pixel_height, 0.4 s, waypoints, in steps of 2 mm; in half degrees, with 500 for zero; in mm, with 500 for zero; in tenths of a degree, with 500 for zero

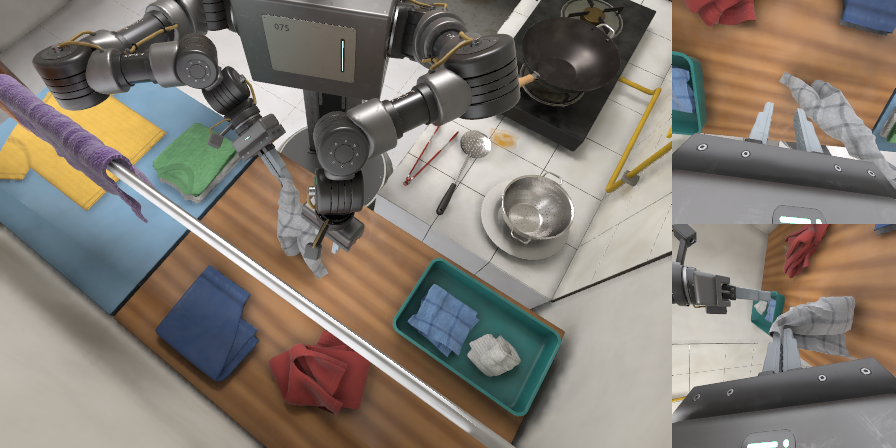R -117 751 414, 54 48 -69, -68 74 -2, 2. L -22 775 277, -10 99 -6, -78 -4 62, 30. Base. Camera 1751, -1 93 38, 100 1 0

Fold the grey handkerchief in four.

R282166518514511489498 L344238489487519525500 B500500500
